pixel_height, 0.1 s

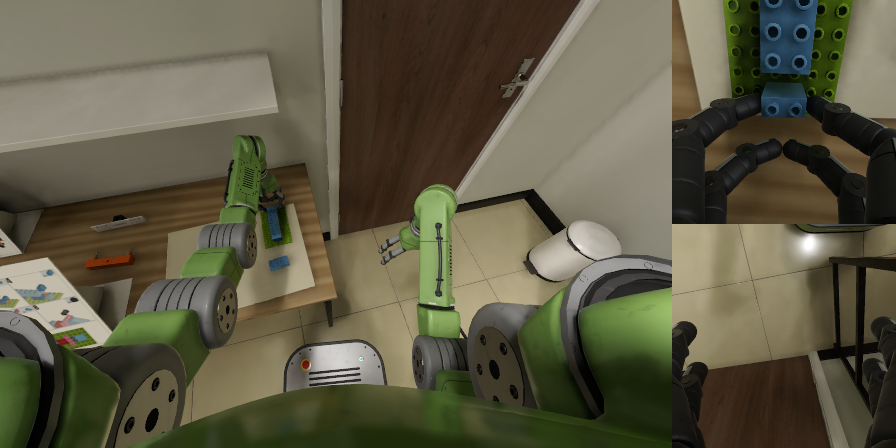R 214 680 305, 0 100 0, -100 0 -9, 126, tips 18 -74 147, 18 74 147, -18 74 147, -18 -74 147. L -241 731 528, 0 100 0, -96 0 -29, 31, tips 19 23 146, 18 -24 146, -18 -9 142, -18 7 141. Base. Camera 781, 0 86 52, 100 0 0

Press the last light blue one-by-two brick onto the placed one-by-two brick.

R406253102500500500500 L269202055500500500518t500510500i500491500m500481503r500520504 B500500500
